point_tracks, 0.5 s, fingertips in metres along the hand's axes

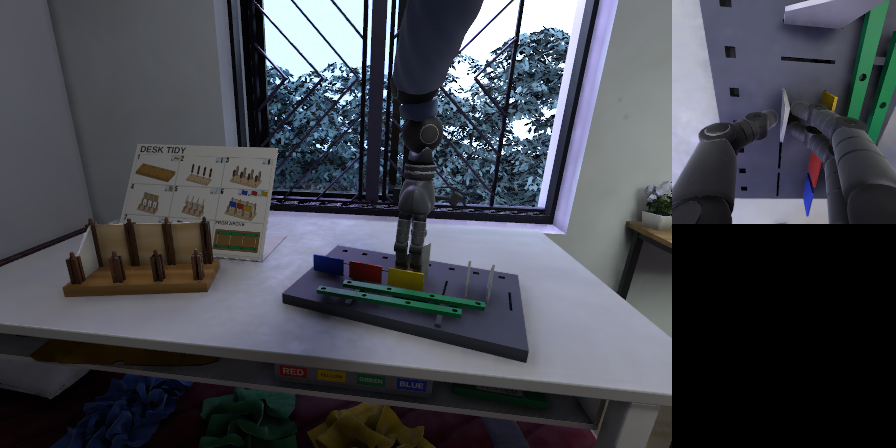R 163 78 757, -2 96 28, -39 25 -89, 15, tips 0 -19 177, 15 18 179, -15 18 178. Base. Camera 367, 1 -95 -31
0: (415.7, 204.6, 0.724)
1: (412.8, 256.5, 0.773)
2: (409.6, 262.1, 0.742)
3 thumb: (0.000, -0.019, 0.177)
4 index: (0.015, 0.018, 0.179)
5 middle: (-0.015, 0.018, 0.178)
base: (0.000, 0.000, 0.000)

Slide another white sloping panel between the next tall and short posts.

0: (415.8, 204.6, 0.724)
1: (412.2, 257.6, 0.766)
2: (410.4, 260.8, 0.749)
3 thumb: (0.000, -0.010, 0.177)
4 index: (0.015, 0.008, 0.179)
5 middle: (-0.015, 0.008, 0.178)
